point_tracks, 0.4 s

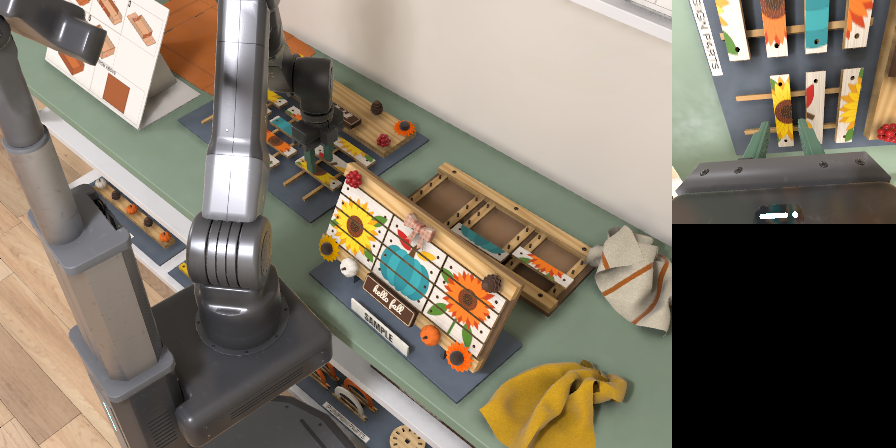R -36 -138 1730, 3 69 73, 72 -52 46, 40. Base. Camera 1229, -2 -68 -73
0: (316.4, 117.2, 1.643)
1: (308.7, 166.7, 1.717)
2: (328.7, 153.6, 1.744)
base: (0.000, 0.000, 0.000)

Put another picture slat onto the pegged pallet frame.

0: (317.0, 117.5, 1.643)
1: (309.3, 167.0, 1.716)
2: (329.2, 153.9, 1.744)
